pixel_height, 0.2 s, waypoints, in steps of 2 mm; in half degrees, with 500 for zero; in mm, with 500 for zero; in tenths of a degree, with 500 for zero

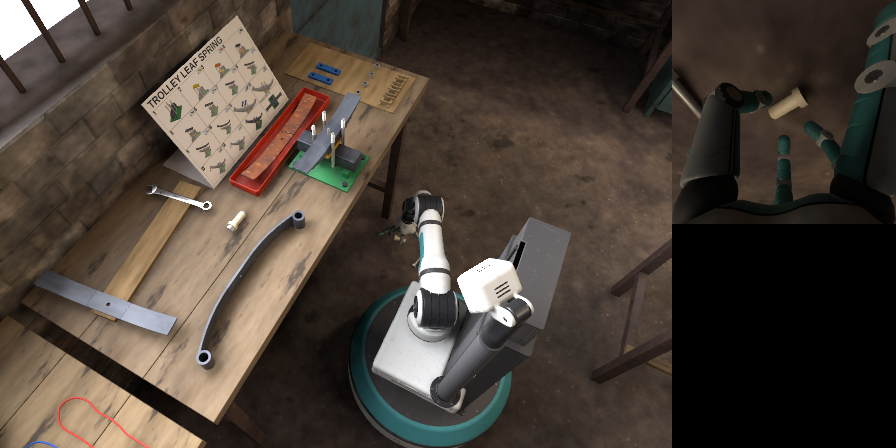R 312 1876 1112, -4 100 1, 30 0 95, 55, tips 0 -36 146, 112 -37 129, 21 29 146, -21 29 147, -112 -36 129. Base. Camera 1923, 0 85 53, 100 0 0

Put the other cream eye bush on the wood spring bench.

R401236016t500500500i499500500m500500500r499501500l500500500 B500500500
